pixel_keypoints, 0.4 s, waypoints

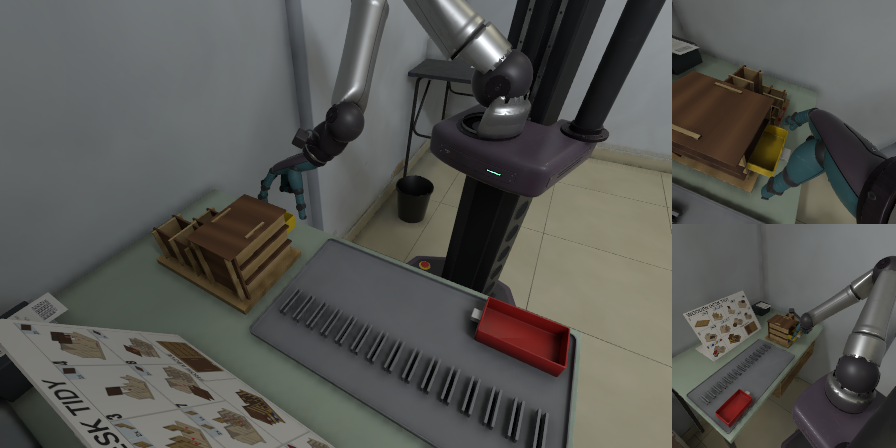R -123 -39 747, -17 93 33, -85 -31 43, 96, tips 15 -11 123, 24 105 125, 6 105 126, -10 40 66, -22 39 60. Base. Camera 558, -5 -75 -66

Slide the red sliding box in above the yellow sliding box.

R482396529495483528454462527t500500500i500500501m500500500r500500500l500500500 B500500500
